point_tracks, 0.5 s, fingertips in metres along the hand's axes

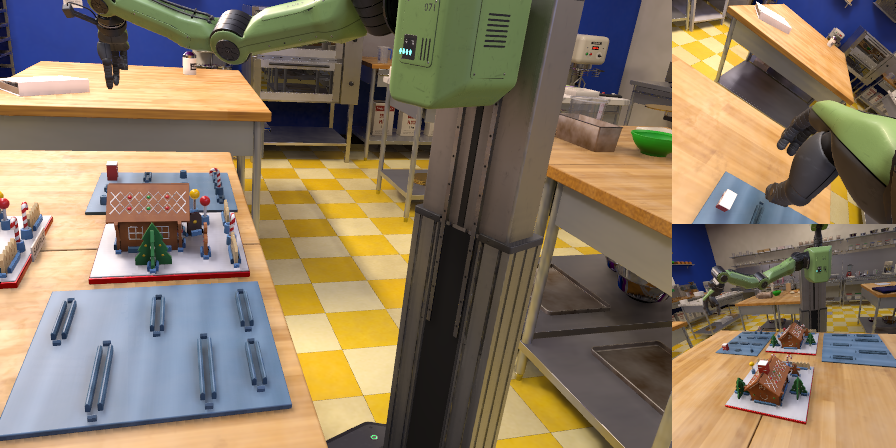R -548 -348 1369, -8 93 36, -25 -37 90, 46, tips 15 16 125, 24 77 126, 6 78 126, -10 40 66. Base. Camera 471, 8 -93 -36
0: (106.9, 28.1, 1.326)
1: (108.5, 82.1, 1.340)
2: (111.5, 78.2, 1.399)
3 thumb: (0.015, 0.016, 0.125)
4 index: (0.024, 0.077, 0.126)
5 middle: (0.006, 0.078, 0.126)
6 ring: (-0.010, 0.040, 0.066)
base: (0.000, 0.000, 0.000)

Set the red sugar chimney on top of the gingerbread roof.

0: (108.6, 48.6, 1.343)
1: (110.1, 101.7, 1.357)
2: (112.9, 97.1, 1.416)
